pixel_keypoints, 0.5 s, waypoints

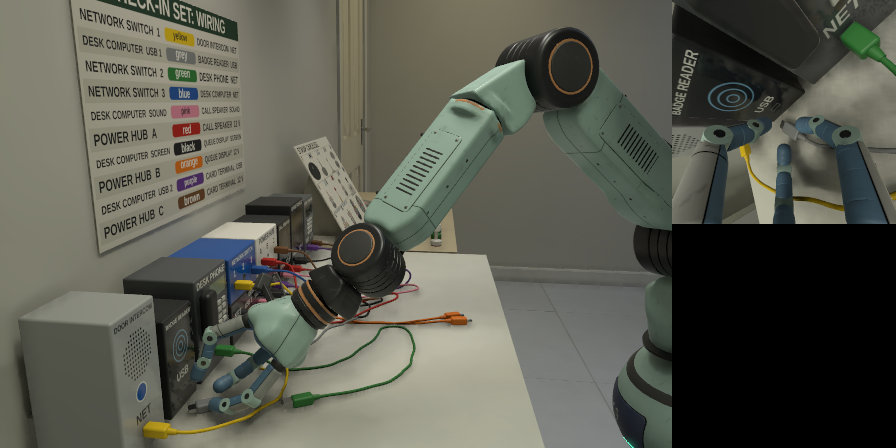R -153 204 685, -77 63 7, 63 74 24, 32, tips 0 -25 147, 21 12 147, -21 12 147. Base. Camera 381, -1 -98 -22

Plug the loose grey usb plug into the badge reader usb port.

R441650519360734500388766505t500502500i499499500m502499500 B500500500
